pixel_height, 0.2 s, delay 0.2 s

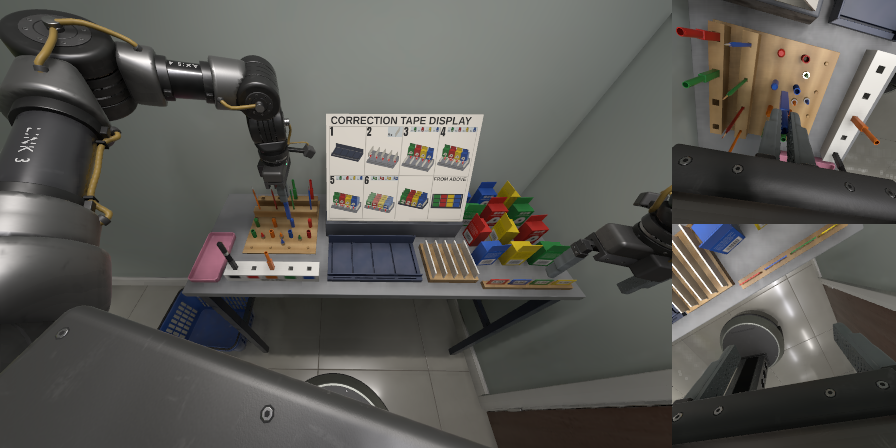R 478 387 198, 0 100 0, 96 0 -27, 110. L -148 433 478, 0 100 1, -1 1 -100, 9. Camera 597, 0 76 65, 100 0 0

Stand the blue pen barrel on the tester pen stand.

R589277210500500500500 L295224156499500500491
